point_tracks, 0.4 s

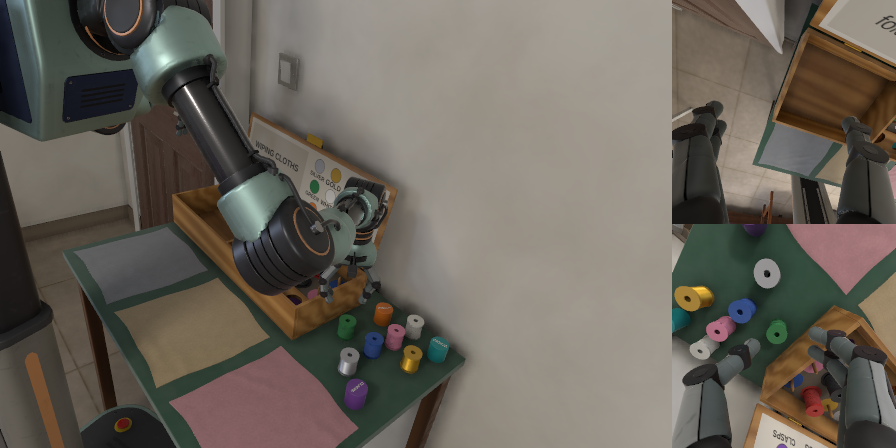R 22 152 943, -13 85 50, -99 -13 -2, 53, tips 0 -36 146, 12 35 146, -12 35 147. L -394 -251 1286, -13 86 50, 86 35 -38, 126, tips 0 75 145, 12 -74 147, -12 -74 147. Base. Camera 736, 13 -86 -50
0: (353.8, 247.9, 0.883)
1: (362.5, 296.6, 0.944)
2: (328.4, 292.2, 0.942)
3: (0.000, -0.036, 0.146)
4: (0.012, 0.035, 0.146)
5: (-0.012, 0.035, 0.147)
10: (198.5, 95.1, 1.226)
11: (218.6, 143.5, 1.258)
12: (181.3, 129.7, 1.314)
13: (0.000, 0.075, 0.145)
14: (0.012, -0.074, 0.147)
15: (-0.012, -0.074, 0.147)
base: (0.000, 0.000, 0.000)

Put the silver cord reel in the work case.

0: (362.6, 280.5, 0.836)
1: (371.0, 328.0, 0.901)
2: (335.3, 326.6, 0.891)
